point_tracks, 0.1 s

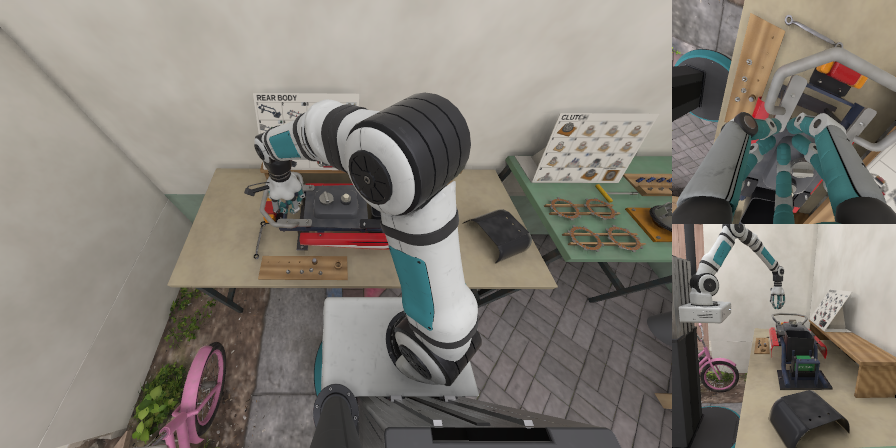R -161 -61 766, -2 52 85, 52 -72 46, 21, tips 0 -19 146, 18 -5 146, 11 15 146, -11 15 146, -18 -6 146. Base. Head 0 57. Camera 906, 0 -54 -84
0: (281.5, 181.2, 0.664)
1: (284.1, 209.3, 0.757)
2: (291.5, 201.1, 0.775)
3: (0.000, -0.019, 0.146)
4: (0.018, -0.005, 0.146)
5: (0.011, 0.015, 0.146)
6: (-0.011, 0.015, 0.146)
7: (-0.018, -0.006, 0.146)
base: (0.000, 0.000, 0.000)
head: (0.001, 0.996)

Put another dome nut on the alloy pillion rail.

0: (274.1, 194.6, 0.643)
1: (279.8, 222.9, 0.734)
2: (284.1, 212.9, 0.755)
3: (0.000, -0.019, 0.147)
